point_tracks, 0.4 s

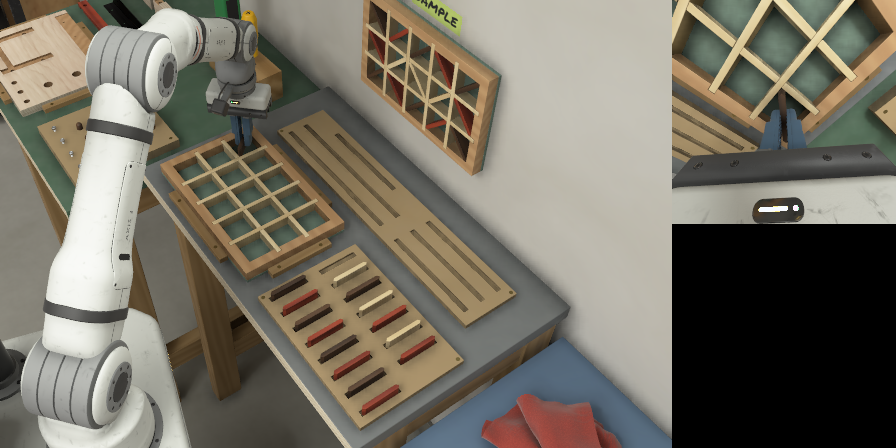R -178 -166 1503, -1 67 75, -98 -13 11, 7. Camera 1049, 0 -66 -75
0: (237.0, 87.2, 1.413)
1: (249.3, 137.7, 1.501)
2: (235.8, 136.0, 1.504)

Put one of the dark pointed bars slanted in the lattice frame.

0: (237.8, 94.9, 1.425)
1: (248.2, 144.3, 1.514)
2: (238.1, 143.0, 1.516)
